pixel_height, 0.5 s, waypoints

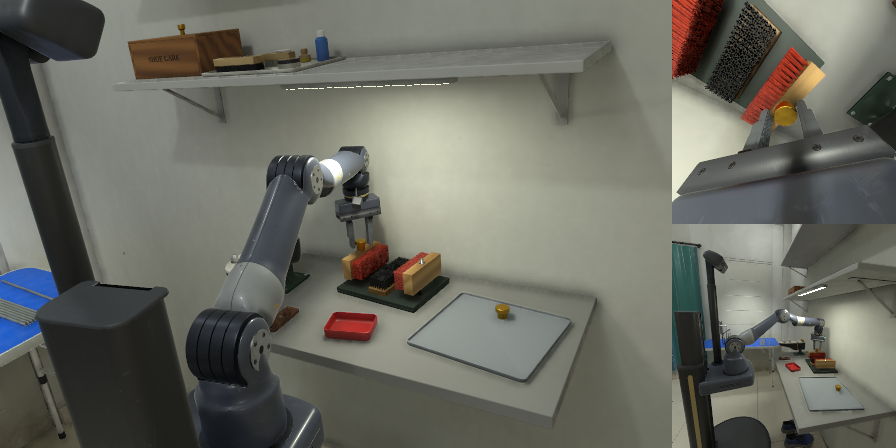R 3 580 1404, 0 100 0, -96 0 -29, 38. Base. Camera 697, -4 35 94, 99 11 0

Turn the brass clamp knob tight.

R360240117500372501500 B500500500
